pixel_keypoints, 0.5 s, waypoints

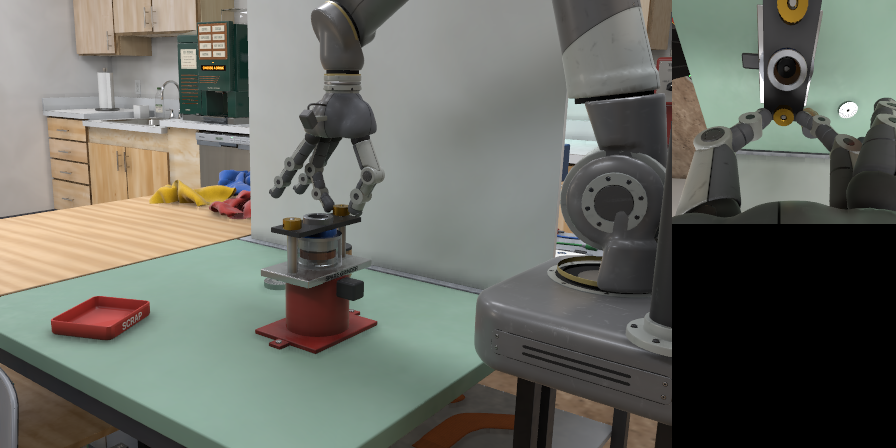R 9 -39 1129, -1 98 22, -79 -14 60, 33, tips 0 -29 176, 30 118 163, 0 27 178, -30 117 164. Camera 415, 1 -98 -22

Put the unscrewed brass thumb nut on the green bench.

R505349499503463490505455507t500500500i500506495m500500500r500508493
